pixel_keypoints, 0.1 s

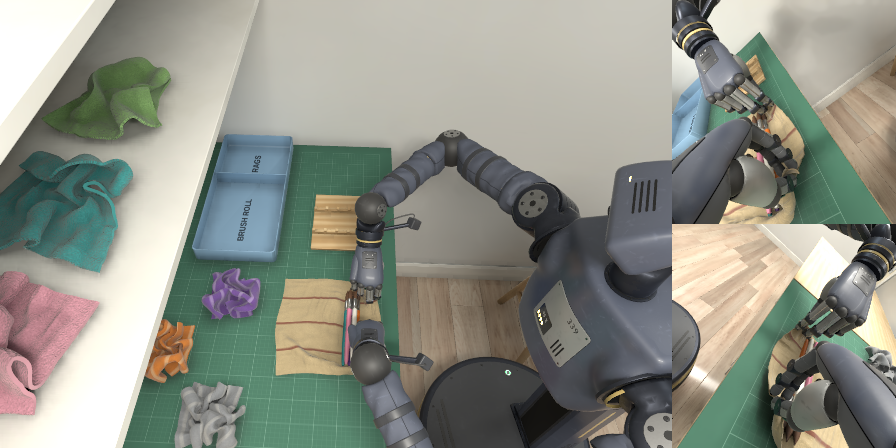R 89 170 1168, 0 64 76, -5 76 -64, 0, tips 15 40 124, 23 54 125, 6 55 125, -10 41 62, -22 40 56. L 81 287 1071, 0 61 79, -4 79 -61, 2, tips 15 -39 124, 24 -56 125, 6 -56 125, -10 -41 64, -21 -39 58. Base. Camera 1840, 0 -63 -78

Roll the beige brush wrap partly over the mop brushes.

R534557496t500499500i500500500m500500500r500499502l501500501 L535652495532695494532678498t500500500i500501500m500500500r500500500l500500500
